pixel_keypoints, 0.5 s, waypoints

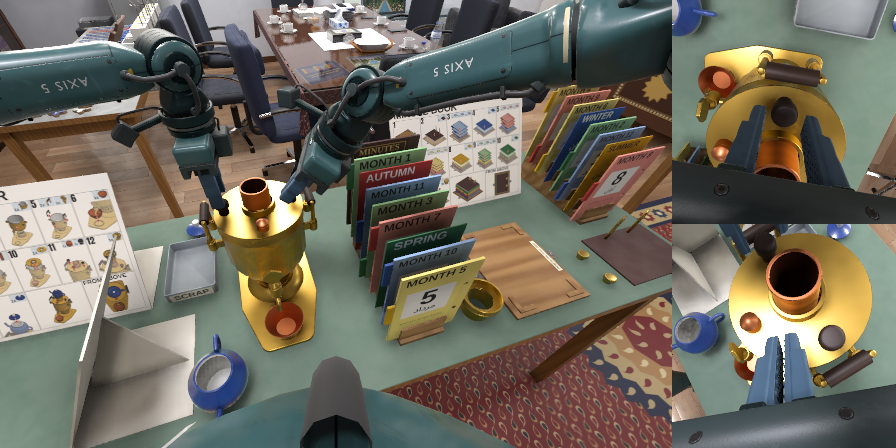R -79 -52 511, -60 53 60, 7 -71 70, 4. L -202 -52 520, 1 71 71, -23 -69 69, 32. Base. Head 0 45. Camera 610, 0 -71 -70

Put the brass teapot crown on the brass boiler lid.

R556313372508428379507402413 L334340392371434415357465407 B500500500 E501500
